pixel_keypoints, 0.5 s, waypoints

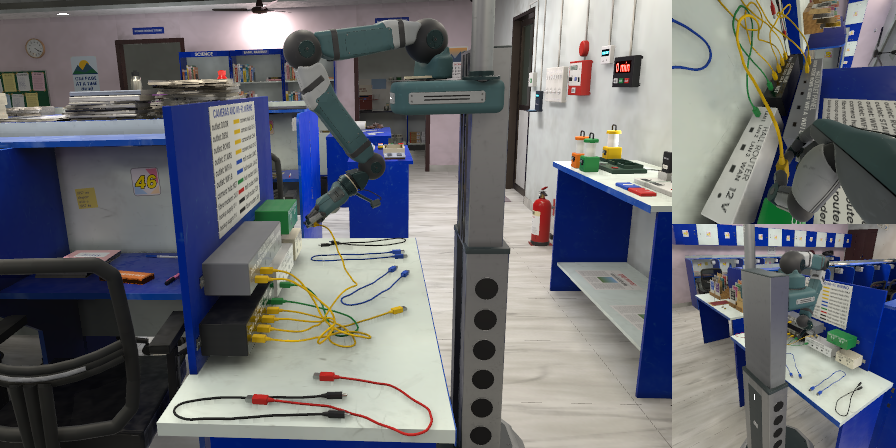R -71 4 1534, -59 61 53, -51 22 -83, 4, tips 18 33 106, 18 59 107, 6 45 63. Base. Camera 546, -3 -97 -24

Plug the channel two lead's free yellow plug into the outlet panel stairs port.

R501470448472513437469515440t500506496i501494498m500500500 B500500500
